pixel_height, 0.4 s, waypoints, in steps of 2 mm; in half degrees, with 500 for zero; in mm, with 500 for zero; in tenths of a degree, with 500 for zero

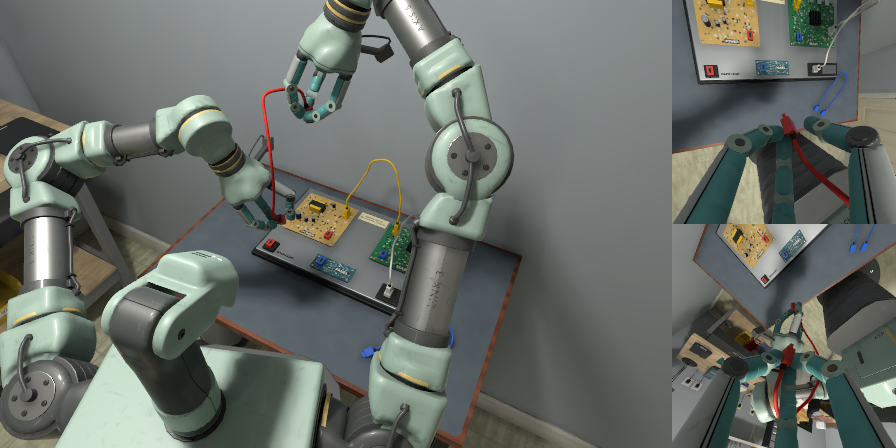R -43 366 628, -37 93 5, -14 0 -99, 7, tips 0 -10 147, 6 11 146, -6 10 146. L -116 600 615, 39 92 7, 92 -39 -2, 18, tips 0 34 146, 8 -4 147, -7 -4 147. Base. Camera 1744, 1 71 71, 100 -1 0

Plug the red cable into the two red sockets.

R306107689500500500519t500536469i487475485m512471484 L274218571504501501499t500500500i500500499m500500500 B500500500
